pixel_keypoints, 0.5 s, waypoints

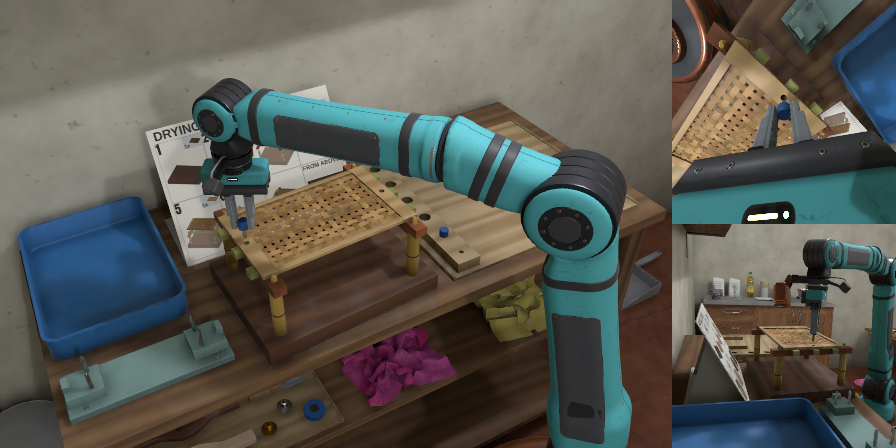R -169 -6 1226, 4 79 62, -100 0 6, 18. Base. Camera 975, -4 -79 -62

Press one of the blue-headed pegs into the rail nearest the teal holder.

R399419507413502507402502506 B500500500
